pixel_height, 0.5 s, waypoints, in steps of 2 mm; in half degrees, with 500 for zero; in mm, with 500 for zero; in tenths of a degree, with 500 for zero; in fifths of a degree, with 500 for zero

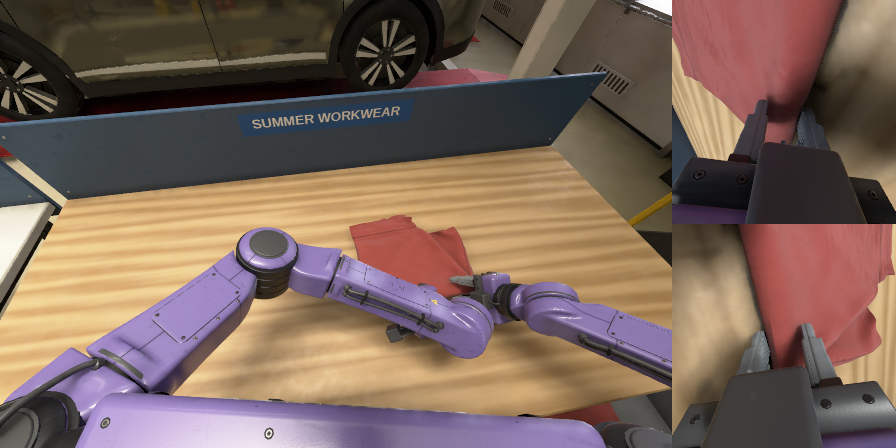R 298 621 252, -33 80 50, -13 -56 82, 38. L 145 622 227, -30 81 51, 12 56 -82, 35. Base. Head 3 54. Camera 1470, 0 81 58, 100 0 0

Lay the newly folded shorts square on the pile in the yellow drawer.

R455285422501500501490 L395295421500499500491 B500500500
